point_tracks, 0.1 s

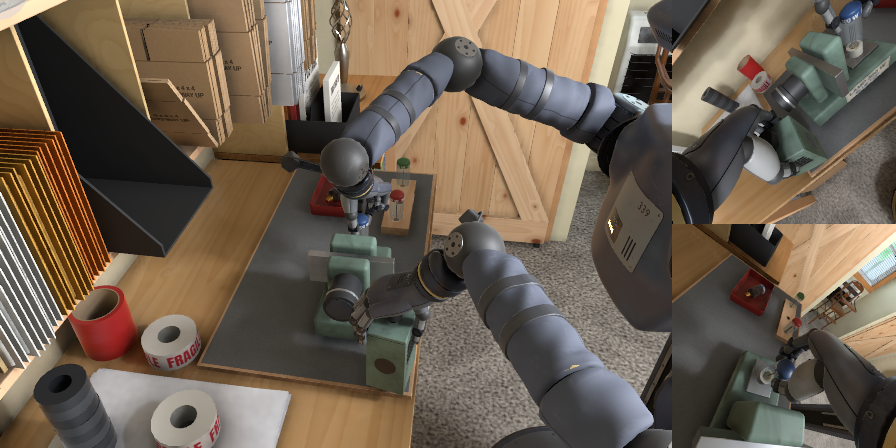R 44 1 1006, 4 80 60, 35 -57 74, 25, tips 16 26 124, 24 66 125, 6 67 125, -10 43 56, -22 42 51. L 88 162 824, 5 80 60, 93 18 -32, 53, tips 15 -14 124, 20 -82 125, 4 -82 125, -13 -82 121, -28 -81 110. Base. Camera 751, -4 -80 -60
0: (357.3, 168.1, 0.934)
1: (354.4, 230.6, 0.990)
2: (362.3, 216.6, 1.023)
3: (0.016, 0.026, 0.124)
4: (0.024, 0.066, 0.125)
5: (0.006, 0.067, 0.125)
6: (-0.010, 0.043, 0.056)
7: (-0.022, 0.042, 0.051)
10: (393.8, 270.1, 0.752)
11: (416.0, 335.1, 0.812)
12: (369.8, 323.4, 0.836)
13: (0.015, -0.014, 0.124)
14: (0.020, -0.082, 0.125)
15: (0.004, -0.082, 0.125)
16: (-0.013, -0.082, 0.121)
17: (-0.028, -0.081, 0.110)
base: (0.000, 0.000, 0.000)

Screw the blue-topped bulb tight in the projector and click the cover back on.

0: (358.4, 168.4, 0.934)
1: (355.4, 231.7, 0.987)
2: (363.3, 216.3, 1.024)
3: (0.016, 0.023, 0.124)
4: (0.024, 0.069, 0.125)
5: (0.006, 0.070, 0.125)
6: (-0.010, 0.042, 0.056)
10: (394.8, 269.8, 0.751)
11: (412.0, 333.6, 0.814)
12: (375.2, 324.2, 0.832)
13: (0.017, -0.069, 0.100)
14: (0.021, -0.049, 0.117)
15: (0.004, -0.063, 0.121)
16: (-0.012, -0.074, 0.120)
17: (-0.026, -0.079, 0.110)
